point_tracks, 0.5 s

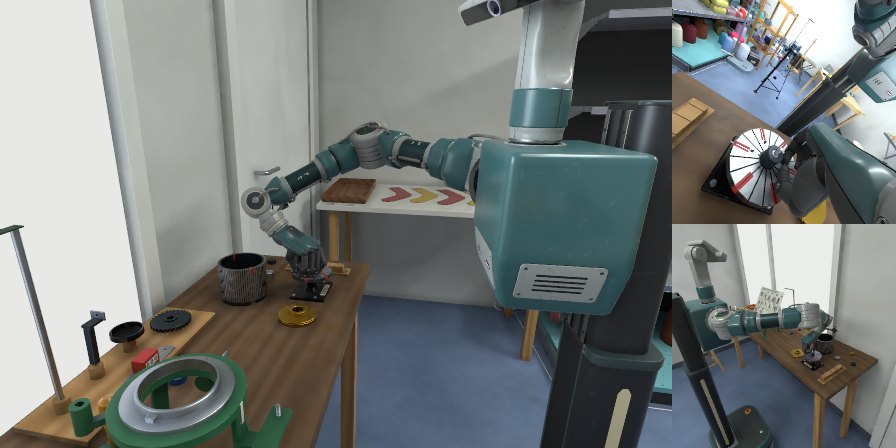R -67 130 982, 11 96 26, 94 -2 -33, 0, tips 18 38 105, 19 55 107, 7 44 66, -10 42 59, -22 41 54. Base. Camera 469, 0 -96 -29
0: (301.7, 229.4, 0.951)
1: (304.3, 275.4, 0.986)
2: (311.7, 275.6, 0.979)
3: (0.018, 0.038, 0.105)
4: (0.019, 0.055, 0.107)
5: (0.007, 0.044, 0.066)
6: (-0.010, 0.042, 0.059)
7: (-0.022, 0.041, 0.054)
base: (0.000, 0.000, 0.000)

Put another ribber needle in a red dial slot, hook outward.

0: (301.1, 208.1, 0.941)
1: (303.7, 255.3, 0.976)
2: (311.5, 255.0, 0.972)
3: (0.018, 0.037, 0.106)
4: (0.018, 0.056, 0.107)
5: (0.007, 0.044, 0.073)
6: (-0.010, 0.042, 0.062)
7: (-0.021, 0.039, 0.057)
